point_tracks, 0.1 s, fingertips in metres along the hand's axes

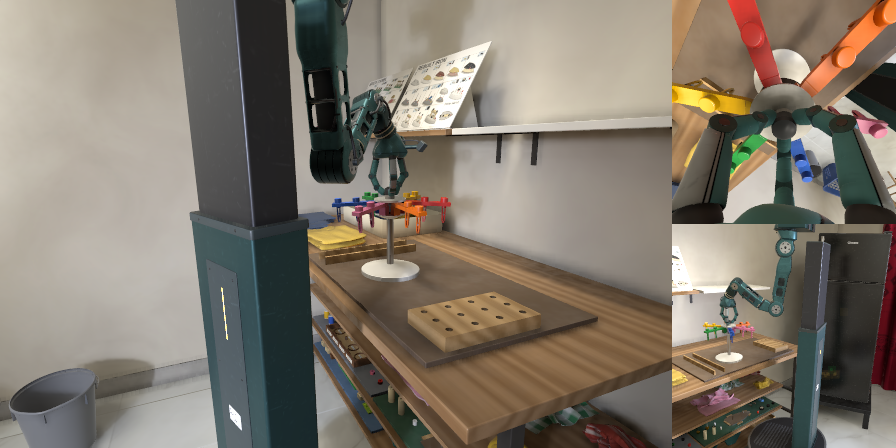R 152 -93 1086, 4 98 19, -84 14 -52, 22, tips 0 -18 150, 17 10 150, -17 10 149. Base. Camera 401, -3 -98 -21
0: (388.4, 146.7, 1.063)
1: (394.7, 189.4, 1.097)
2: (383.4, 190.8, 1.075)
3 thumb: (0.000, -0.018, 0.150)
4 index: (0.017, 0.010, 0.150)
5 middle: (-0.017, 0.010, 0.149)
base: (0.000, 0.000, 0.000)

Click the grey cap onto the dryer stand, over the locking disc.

0: (388.9, 149.1, 1.067)
1: (392.9, 191.9, 1.095)
2: (385.5, 192.7, 1.081)
3 thumb: (0.000, 0.005, 0.138)
4 index: (-0.014, -0.008, 0.129)
5 middle: (0.012, -0.007, 0.131)
